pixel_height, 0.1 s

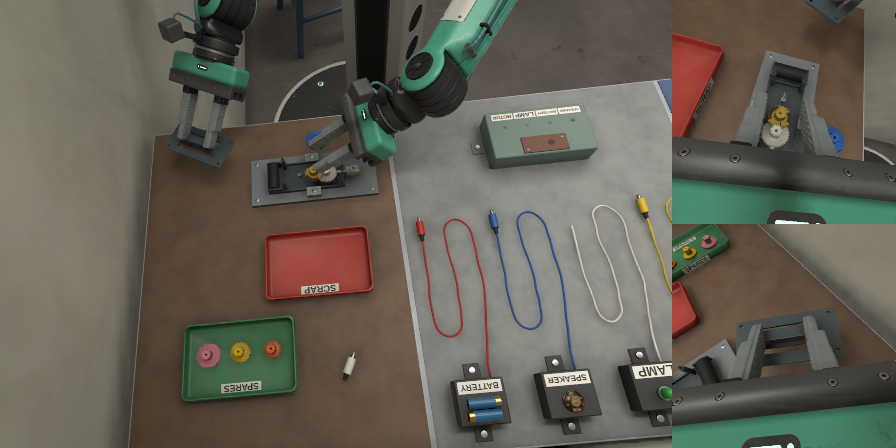R -266 597 399, -32 56 -77, -92 1 39, 39. L -66 613 367, -80 58 -15, -19 0 98, 34. Base. Camera 691, -6 93 37, 100 7 0

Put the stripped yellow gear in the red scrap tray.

R196136094500500500490 L315157067500499500485 B500500500
